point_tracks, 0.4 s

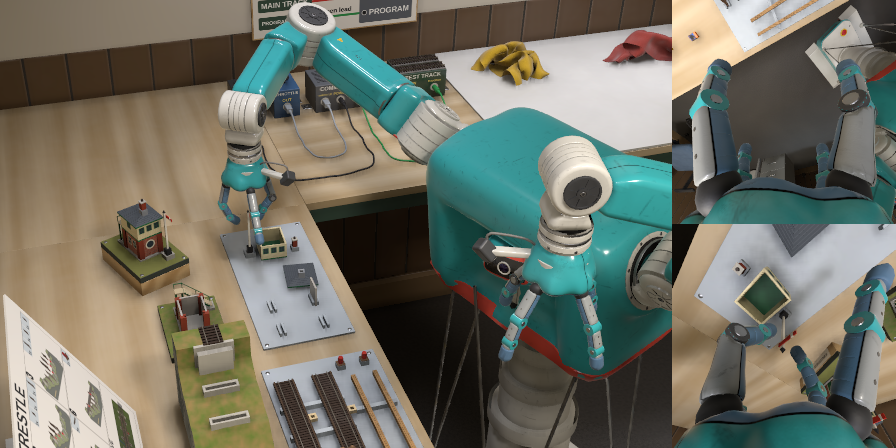R -161 -14 1865, -1 83 56, -95 16 -26, 26, tips 0 -20 123, 92 0 112, 0 20 123, -96 0 109. L 256 125 1231, -1 83 56, -60 -45 66, 126, tips 0 73 123, 73 0 123, 0 -73 123, -73 0 123. Base. Camera 1919, 1 -83 -56
0: (243.9, 158.3, 1.797)
1: (258.9, 213.1, 1.871)
2: (234.0, 217.2, 1.859)
3: (0.000, -0.020, 0.123)
4: (0.092, 0.000, 0.112)
5: (0.000, 0.020, 0.123)
6: (-0.096, 0.000, 0.109)
10: (561.9, 245.4, 1.164)
11: (505.2, 296.9, 1.279)
12: (595.7, 359.8, 1.183)
13: (0.000, 0.073, 0.123)
14: (0.073, 0.000, 0.123)
15: (0.000, -0.073, 0.123)
16: (-0.073, 0.000, 0.123)
base: (0.000, 0.000, 0.000)

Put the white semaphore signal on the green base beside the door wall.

0: (245.4, 164.8, 1.805)
1: (257.4, 219.8, 1.877)
2: (237.9, 222.9, 1.868)
3: (0.000, -0.016, 0.123)
4: (0.096, 0.000, 0.108)
5: (0.000, 0.014, 0.123)
6: (-0.095, 0.000, 0.109)
10: (562.0, 245.4, 1.164)
11: (505.3, 296.9, 1.279)
12: (595.7, 359.8, 1.183)
